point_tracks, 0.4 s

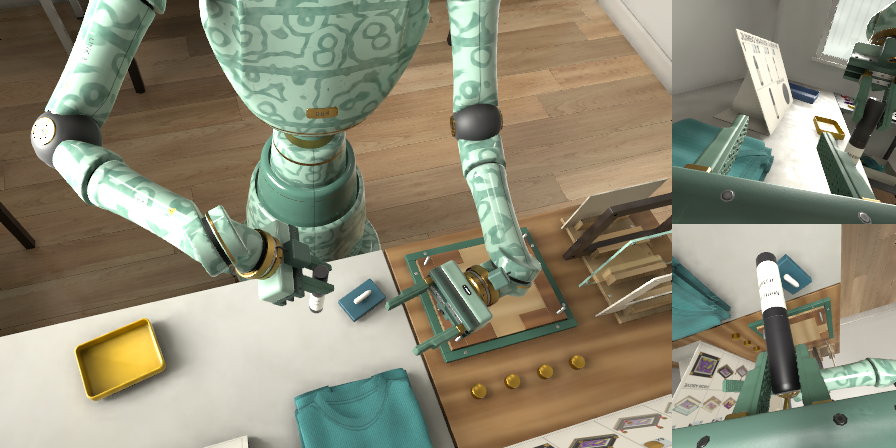R -20 85 829, 65 30 70, -12 -87 49, 24. L 110 157 815, -87 39 -29, -48 -78 41, 70. Base. Camera 945, 7 -50 -86
0: (266.3, 257.4, 0.745)
1: (324.1, 290.1, 0.818)
2: (321.0, 264.3, 0.839)
10: (468.3, 291.3, 0.850)
11: (391.0, 300.0, 0.833)
12: (422.2, 349.8, 0.797)
base: (0.000, 0.000, 0.000)

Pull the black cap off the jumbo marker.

0: (311.8, 284.9, 0.695)
1: (366.5, 322.8, 0.764)
2: (367.8, 309.8, 0.774)
10: (468.5, 291.3, 0.850)
11: (391.2, 300.1, 0.833)
12: (422.4, 349.9, 0.797)
